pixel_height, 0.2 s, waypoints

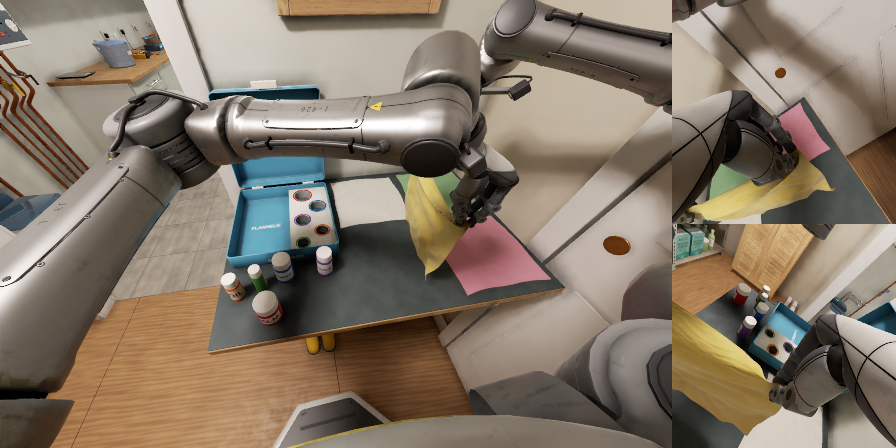R 191 273 471, -2 100 0, -99 -2 -17, 0, tips 16 33 134, 19 49 134, 7 49 135, -12 52 131. L 223 274 279, 2 100 1, -98 2 -17, 0, tips 18 -45 132, 25 -60 135, 6 -49 133, -12 -52 132. Base. Head -12 46. Camera 541, 0 72 69, 100 0 0

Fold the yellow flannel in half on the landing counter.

R409161268500500500500t502523492i502491496m499496497r500500500 L453220266499501500500t501485494i498512496m500503498r500499500
